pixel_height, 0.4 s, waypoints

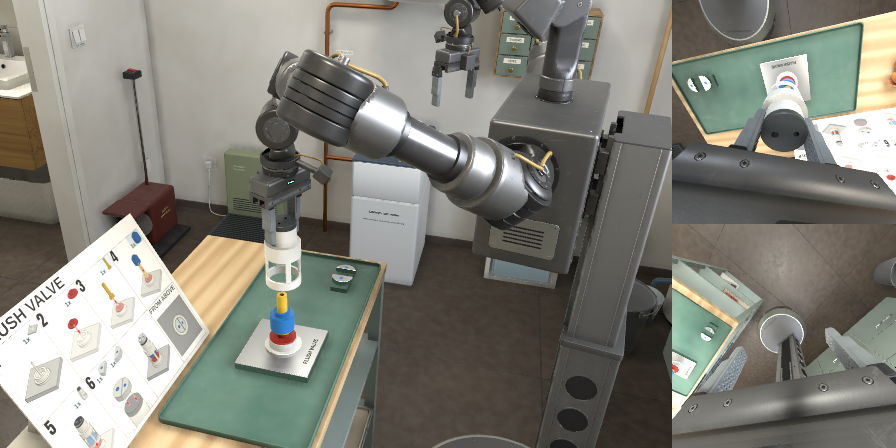R 303 456 1535, 0 100 0, 80 0 61, 110. L -88 557 1007, 0 100 1, -63 0 -78, 50. Camera 838, 1 47 88, 100 -2 0

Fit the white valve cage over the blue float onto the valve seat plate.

R452096382 L280274189499482500494
